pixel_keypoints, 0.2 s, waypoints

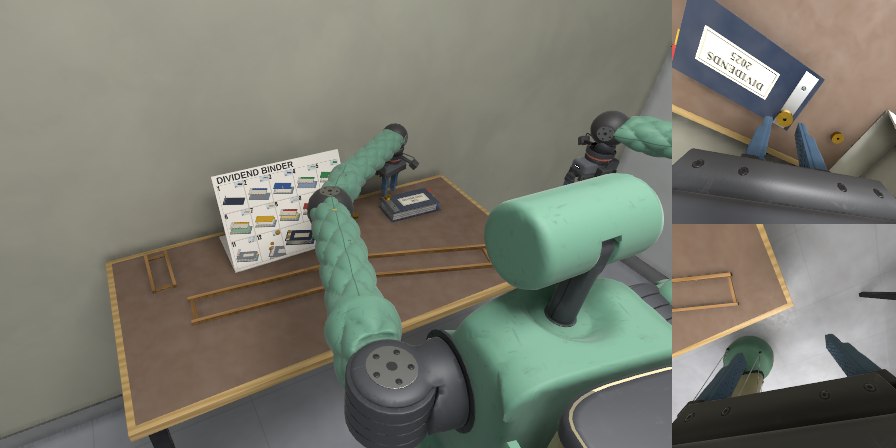R 683 -75 1273, -2 79 61, 96 -15 23, 110. L 189 -125 1644, -2 79 61, -74 40 -54, 33. Base. Camera 996, 2 -79 -61

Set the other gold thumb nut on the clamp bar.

R758402500723464500761454500 L554400497549450494553439500 B500500500
